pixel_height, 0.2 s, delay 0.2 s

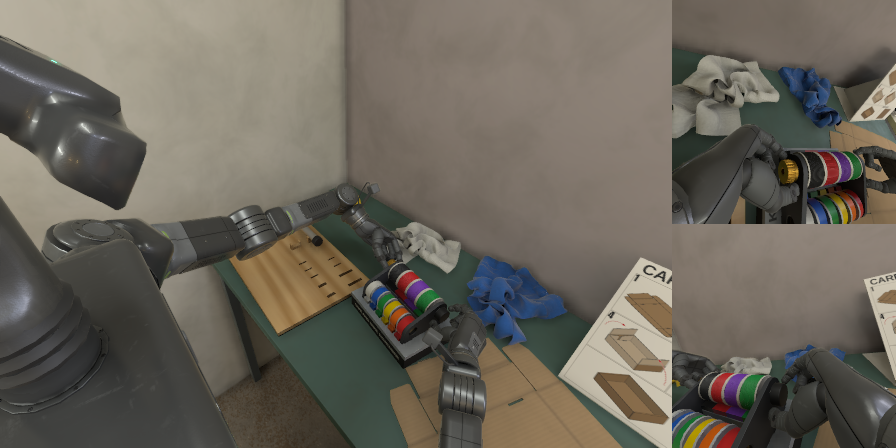R 225 641 502, -23 54 81, 82 -34 46, 23, tips 15 20 124, 15 73 125, 7 44 73, -10 41 64, -22 39 57. L 130 643 675, 21 43 -88, -76 -50 -43, 23, tips 15 -21 124, 15 -73 126, 6 -43 74, -10 -41 65, -22 -40 58. Base. Camera 741, -2 60 80, 100 3 0

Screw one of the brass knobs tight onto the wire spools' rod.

R443315099500500500494t500504501i500497501m500500501r500500502l501500502 L391263098500500500493t500496500i499506500m500500500r500500501l500501501 B500500500
